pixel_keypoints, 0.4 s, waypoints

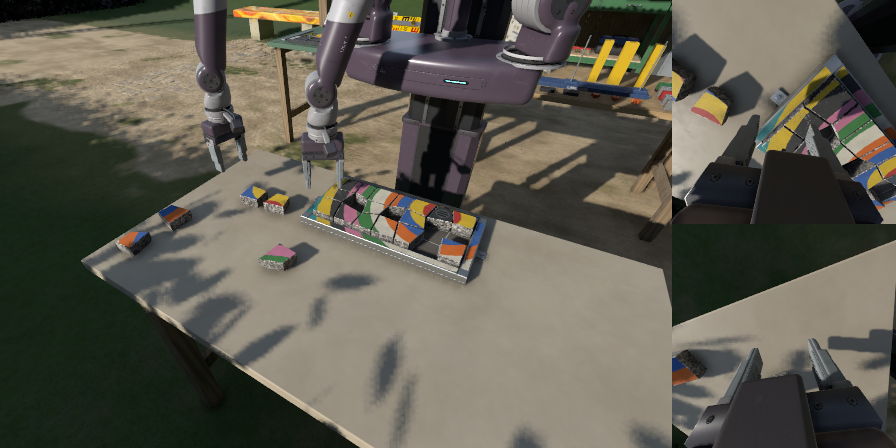R -290 -175 912, 1 77 64, 63 -51 59, 67. L -30 -106 821, 1 76 65, 100 -3 2, 67. Base. Camera 1322, -1 -76 -64

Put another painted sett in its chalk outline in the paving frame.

R385343500 L473370509489428530460445485 B500500500
